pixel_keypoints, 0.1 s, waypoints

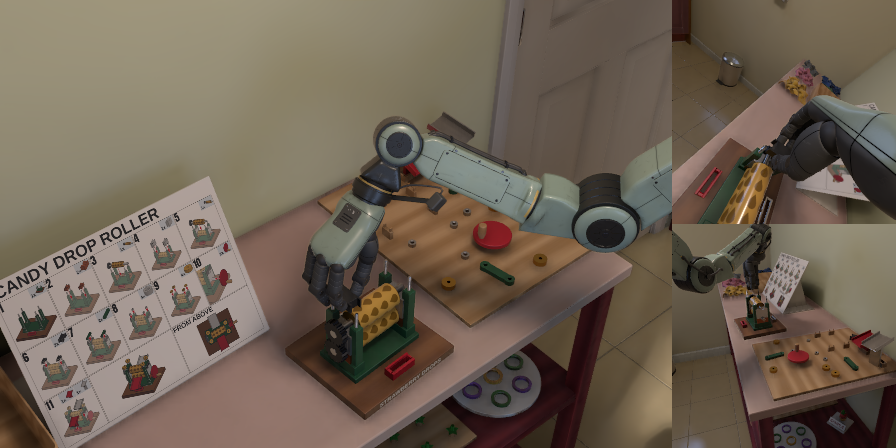R 18 112 1648, -1 77 64, -72 44 -53, 18, tips 20 38 148, 27 75 150, 5 74 149, -16 71 146. Base. Camera 1358, 0 -75 -66

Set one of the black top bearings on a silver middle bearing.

R511526504514605501504615506t499523492i500487496m500495498r500496498 B501500500
